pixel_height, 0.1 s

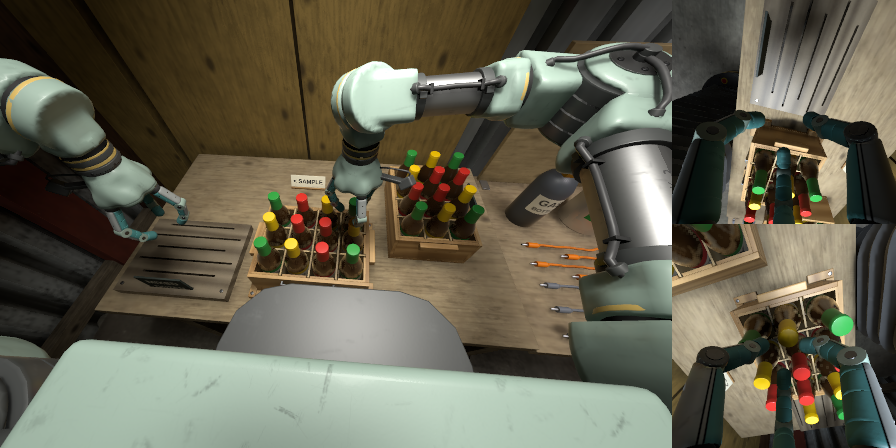R 39 391 310, -1 100 0, -76 -1 -64, 40, tips 0 -28 146, 25 14 146, -24 14 146. L -359 378 271, 0 100 0, -65 0 76, 50, tips 0 33 146, 28 -16 146, -28 -17 147. Base. Camera 628, 0 82 57, 100 0 0

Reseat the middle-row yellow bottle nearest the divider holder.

R356213235500499500502t500499500i500500500m499501500 L162220249500500500501t500501500i499500500m499500500 B500500500
